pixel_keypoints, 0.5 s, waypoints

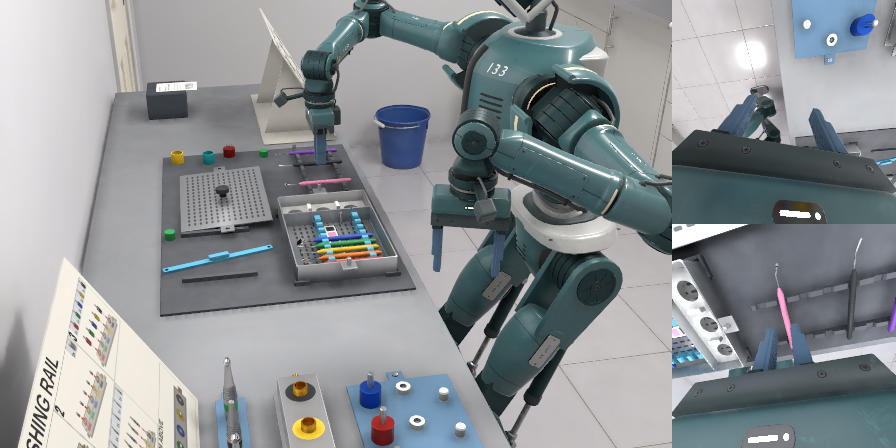R -36 -152 1811, 1 89 45, -18 -44 88, 20. L 196 61 1213, 1 89 46, -98 -7 16, 75. Base. Camera 785, -1 -89 -46

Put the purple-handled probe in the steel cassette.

R472295590475370588472361586 L634451500 B500500500
